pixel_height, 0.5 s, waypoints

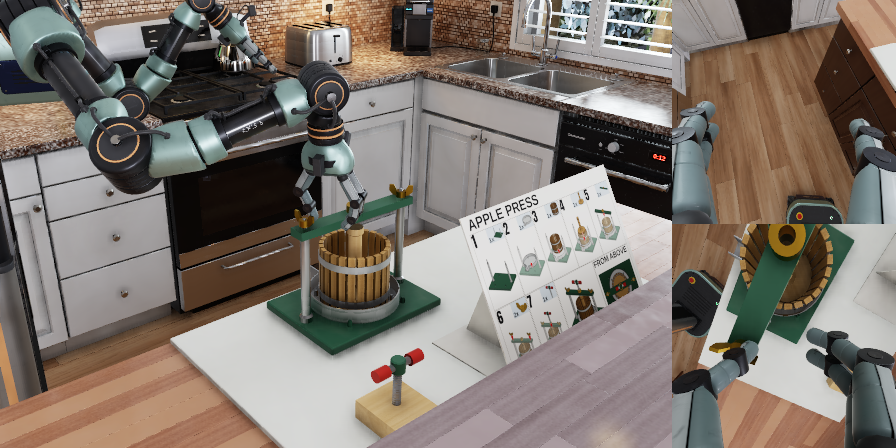R -8 492 1111, 5 99 13, 93 0 -36, 47, tips 0 -34 146, 12 30 147, -12 30 147. L -191 381 1865, 62 74 26, 35 3 -93, 126, tips 0 75 145, 12 -74 147, -12 -74 147. Base. Camera 746, 0 42 91, 100 0 0

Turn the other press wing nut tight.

R309217253500500500495t500505499i500501500m500500500 L263061366i500500500m500500500 B500500500
